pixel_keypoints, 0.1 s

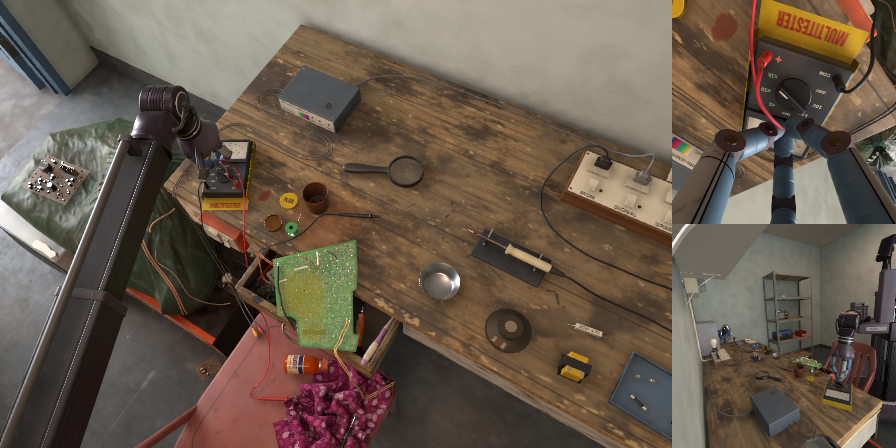R -266 -148 1215, 20 29 94, -94 -20 26, 0, tips 0 -7 148, 6 5 148, -5 2 147. Camera 1059, -10 -46 -88

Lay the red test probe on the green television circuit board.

R362370508388407507380405507t500509495i489492492m510495495
